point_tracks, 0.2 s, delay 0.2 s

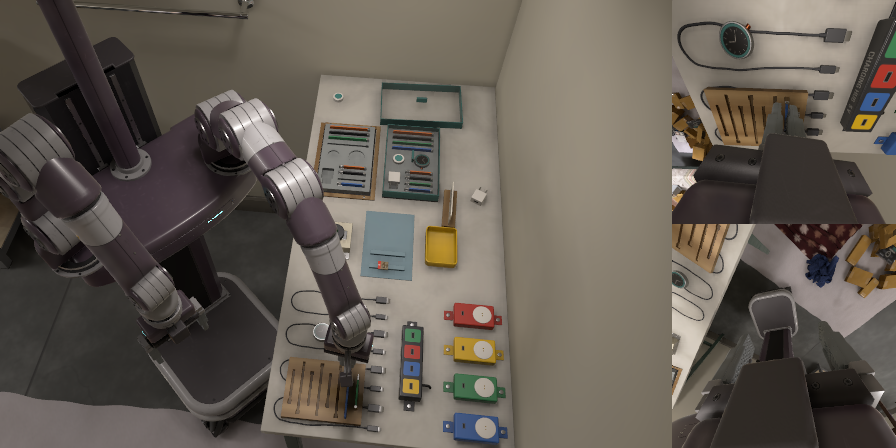R -306 225 1157, 0 54 84, -75 56 -36, 94. L 26 298 1303, 0 53 85, 97 22 -14, 10. Base. Camera 2146, 0 -54 -84
0: (163.8, 312.2, 1.056)
1: (202.9, 319.9, 1.177)
2: (153.7, 356.3, 1.136)
10: (348.0, 338.2, 1.202)
11: (353.6, 360.0, 1.301)
12: (340.5, 356.6, 1.305)
base: (0.000, 0.000, 0.000)

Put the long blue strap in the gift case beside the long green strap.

0: (163.7, 312.3, 1.056)
1: (202.9, 319.8, 1.177)
2: (153.7, 356.3, 1.137)
10: (347.7, 365.4, 1.180)
11: (353.5, 385.0, 1.280)
12: (339.8, 383.6, 1.282)
